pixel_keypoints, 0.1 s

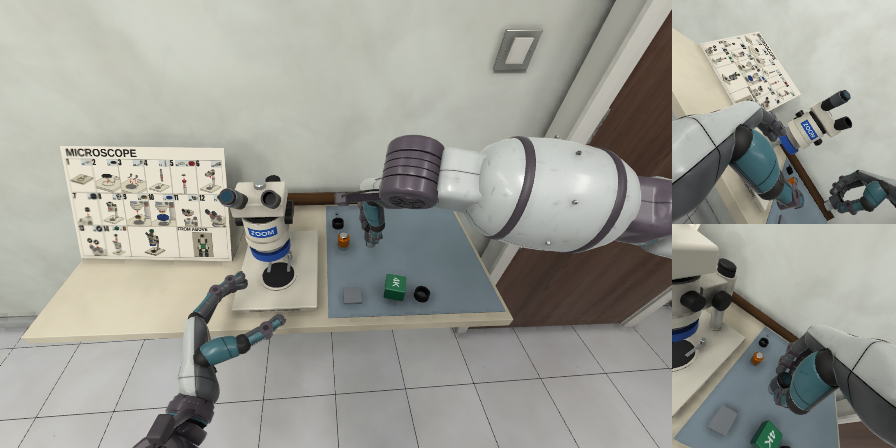R 81 13 635, 2 72 69, -7 -69 72, 22, tips 21 36 153, 35 79 155, 9 78 154. L -150 144 530, 70 -48 53, 71 47 -51, 99, tips 21 2 154, 33 -118 155, 9 -118 154. Base. Head -3 43. Camera 1354, 0 -73 -68

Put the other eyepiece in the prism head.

R541432472538507485534494467t503518495i498489496m500494498 L328663503411636485380571501t500501500i500500500m500500500 B500500500 E501500
